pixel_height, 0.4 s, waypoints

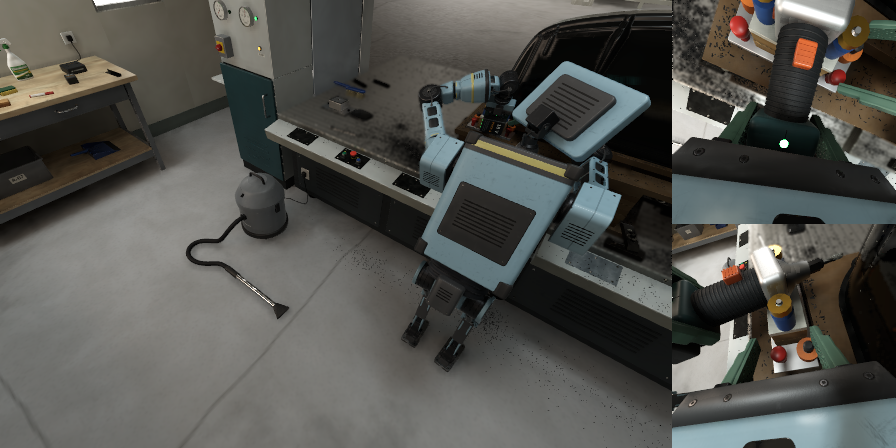R 853 713 1455, -62 62 47, 61 1 79, 68. L 738 701 1411, 13 96 26, 89 0 -45, 70. Base. Camera 1046, 1 70 72, 100 -1 0

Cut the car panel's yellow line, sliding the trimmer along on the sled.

R509120320500502500500 L493120347502499499490 B500500500
